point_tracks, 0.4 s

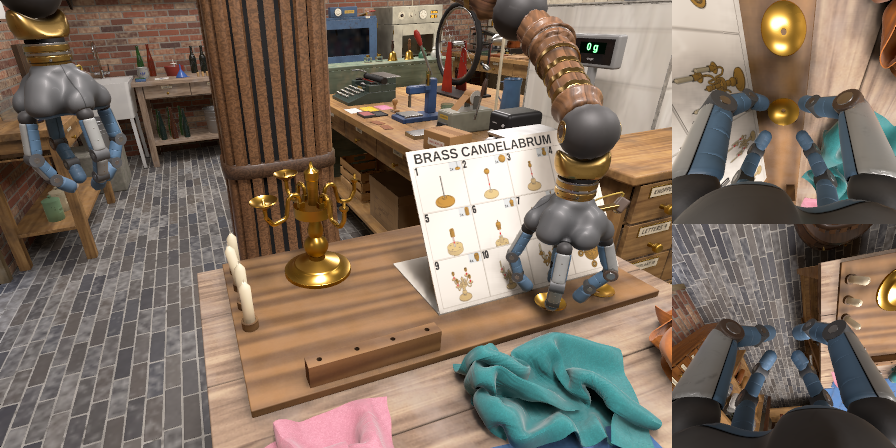R -421 -81 727, 4 90 44, 81 23 -54, 40, tips 0 -30 179, 30 0 179, 0 30 179, -30 0 179. L 391 114 772, 4 90 44, 89 17 -42, 64, tips 0 41 179, 42 0 179, 0 -42 179, -42 0 179. Base. Camera 515, -4 -90 -44
0: (63.6, 103.1, 0.674)
1: (77.6, 172.4, 0.743)
2: (95.5, 178.4, 0.711)
3: (0.000, -0.030, 0.179)
4: (0.030, 0.000, 0.179)
5: (0.000, 0.030, 0.179)
6: (-0.030, 0.000, 0.179)
10: (565.7, 227.0, 0.719)
11: (578.7, 292.1, 0.755)
12: (527.3, 281.4, 0.789)
13: (0.000, 0.041, 0.179)
14: (0.042, 0.000, 0.179)
15: (0.000, -0.042, 0.179)
16: (-0.042, 0.000, 0.179)
base: (0.000, 0.000, 0.000)

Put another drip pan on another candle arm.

0: (63.3, 103.2, 0.674)
1: (77.3, 172.6, 0.744)
2: (95.2, 178.5, 0.711)
10: (563.9, 236.0, 0.727)
11: (577.2, 300.0, 0.762)
12: (526.3, 289.2, 0.797)
